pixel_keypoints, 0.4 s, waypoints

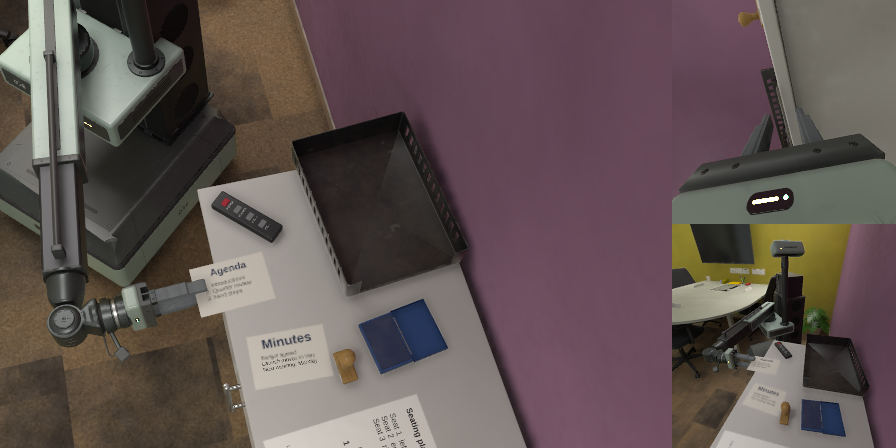R -263 131 1701, 95 -24 20, -6 47 88, 40. Camera 1579, 6 -47 -88

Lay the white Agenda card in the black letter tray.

R311621502370588501372606501
